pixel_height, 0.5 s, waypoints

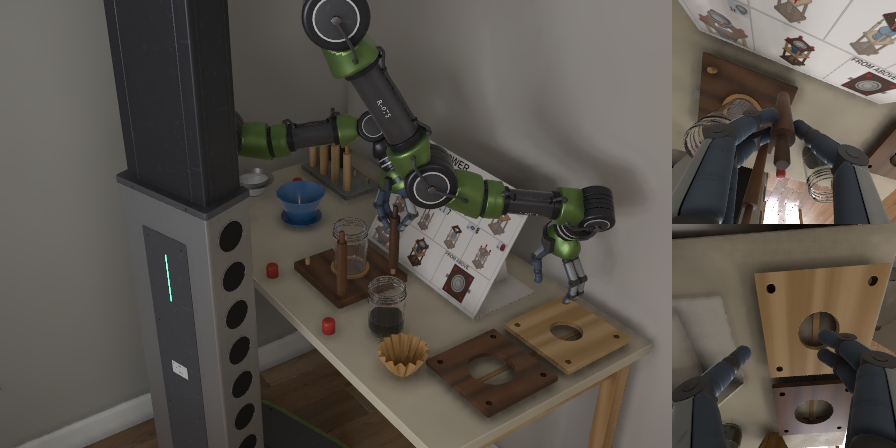R 475 1071 1504, 0 100 -3, 57 -2 -82, 74, tips 0 -46 146, 12 45 147, -12 45 147. L 135 1008 1669, 0 100 0, 75 0 -66, 14, tips 0 17 145, 12 -15 146, -12 -14 146. Base. Camera 1170, 0 52 86, 100 0 0

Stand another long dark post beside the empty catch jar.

R553285100t500500500i500500500m500500500 L394227149502500500487t500487495i500511495m500511496 B500500500
